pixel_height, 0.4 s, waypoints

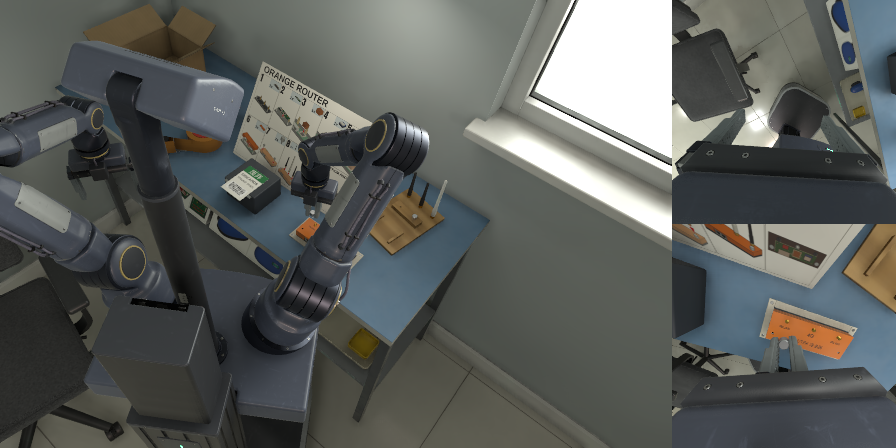R 24 1018 832, 0 100 0, 96 0 -26, 13. L -458 906 776, 0 100 0, 95 0 31, 110. Base. Camera 1119, 7 79 61, 100 -8 0

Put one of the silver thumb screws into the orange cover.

R302218072500464500487 L109188213 B500500500
